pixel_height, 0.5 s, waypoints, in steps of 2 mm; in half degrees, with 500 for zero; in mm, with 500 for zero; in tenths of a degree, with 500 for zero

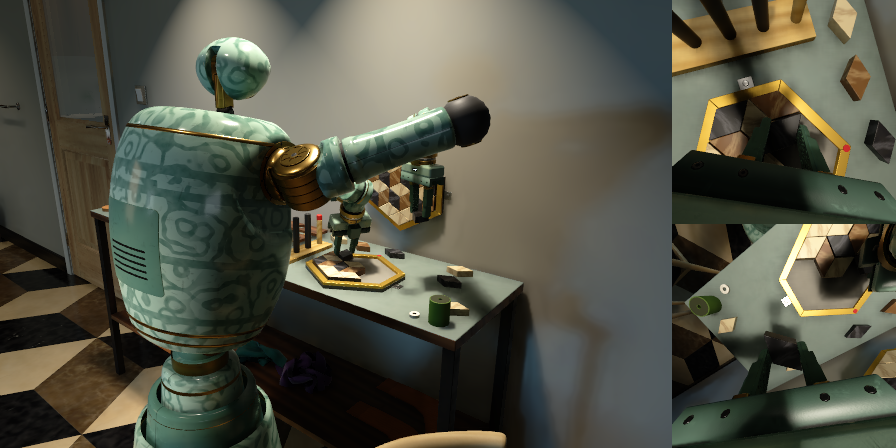R 214 338 1234, 0 100 0, -51 0 86, 37. L 26 497 1383, -13 93 35, 93 0 36, 37. Base. Camera 1305, 0 29 96, 100 0 0

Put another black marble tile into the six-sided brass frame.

R419209484500500500492 L344250402500500500515 B500500500
